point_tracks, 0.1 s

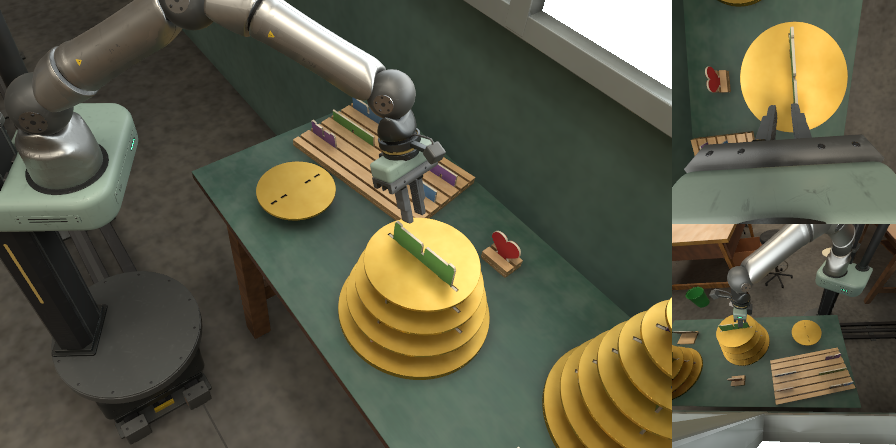R 137 -22 1091, 22 81 53, -75 49 -44, 20. Base. Camera 1054, 0 -65 -76
0: (400.8, 151.0, 1.027)
1: (420.0, 205.0, 1.100)
2: (404.2, 216.1, 1.082)
base: (0.000, 0.000, 0.000)

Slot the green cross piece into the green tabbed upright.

0: (390.3, 134.4, 1.068)
1: (409.8, 187.6, 1.140)
2: (394.5, 198.0, 1.123)
